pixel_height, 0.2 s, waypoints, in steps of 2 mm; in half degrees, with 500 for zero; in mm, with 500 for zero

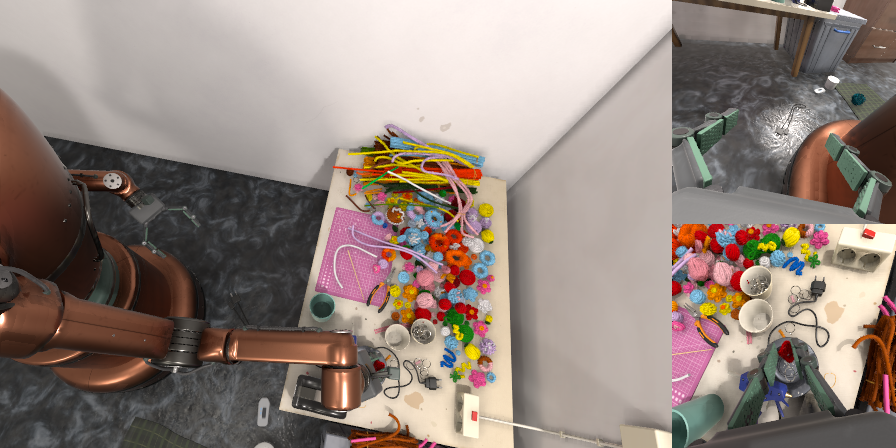R 165 955 37, 43 88 18, 39 0 -92, 25. L -464 1113 433, 66 54 -52, -64 4 -77, 138. Camera 1437, 5 91 42, 100 -6 0

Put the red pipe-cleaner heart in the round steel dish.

R371364225500500500494 L182240162
